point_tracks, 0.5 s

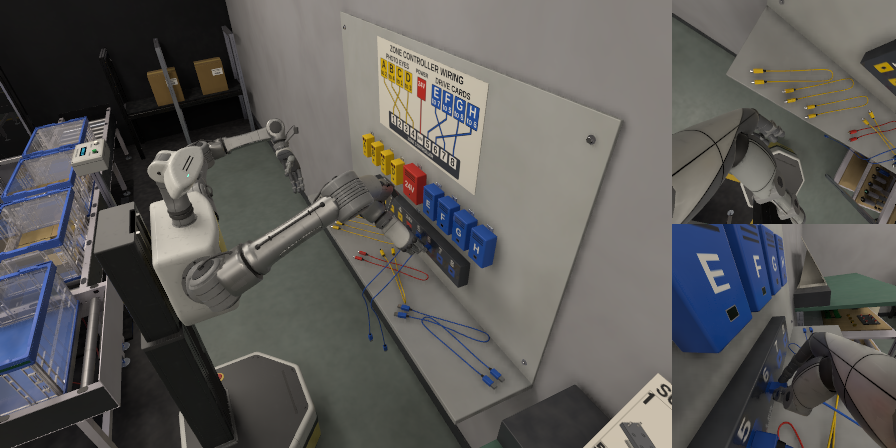R 287 75 1376, 70 41 58, 28 58 -76, 0, tips 17 40 133, 17 64 135, 7 48 68, -11 47 60. L -166 -174 1688, 15 85 -51, -33 -44 -84, 104, tips 9 10 133, 25 -112 135, 6 -113 135, -11 -113 131. Base. Camera 1856, -10 -79 -60
0: (399.3, 231.0, 1.306)
1: (420.3, 243.8, 1.383)
2: (423.0, 247.5, 1.368)
3: (0.017, 0.040, 0.133)
4: (0.017, 0.064, 0.135)
5: (0.007, 0.048, 0.068)
6: (-0.011, 0.047, 0.060)
10: (291.2, 157.4, 1.749)
11: (287.6, 171.8, 1.636)
12: (300.1, 187.9, 1.740)
13: (0.009, 0.010, 0.133)
14: (0.025, -0.112, 0.135)
15: (0.006, -0.113, 0.135)
16: (-0.011, -0.113, 0.131)
base: (0.000, 0.000, 0.000)

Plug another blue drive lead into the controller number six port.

0: (401.0, 230.8, 1.307)
1: (422.0, 243.4, 1.384)
2: (424.7, 247.1, 1.369)
3: (0.022, 0.081, 0.110)
4: (0.027, 0.020, 0.108)
10: (291.5, 157.4, 1.749)
11: (287.8, 171.9, 1.637)
12: (300.3, 188.0, 1.740)
15: (0.007, -0.113, 0.135)
